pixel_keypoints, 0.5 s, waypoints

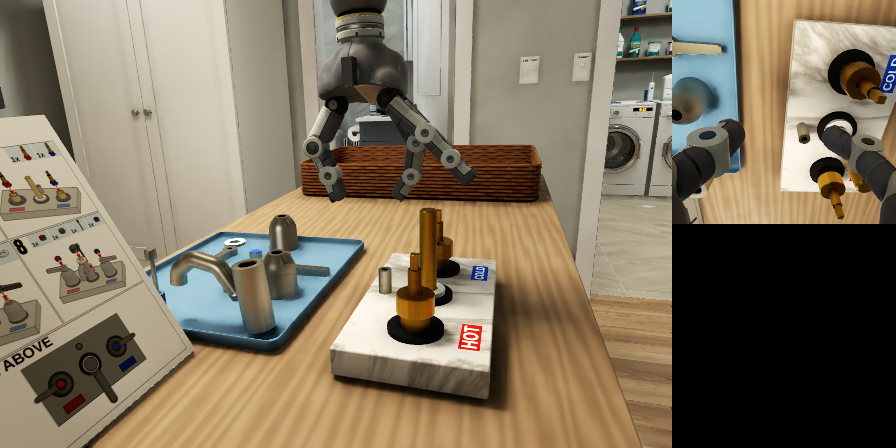R 42 -52 612, 6 98 19, 95 0 -32, 61, tips 0 -43 176, 30 122 159, 0 41 178, -30 125 157. Base. Camera 1117, -5 -96 -28

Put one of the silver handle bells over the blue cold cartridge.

R433364520410502506473492570i500504496m500501500r500500500 B500500500
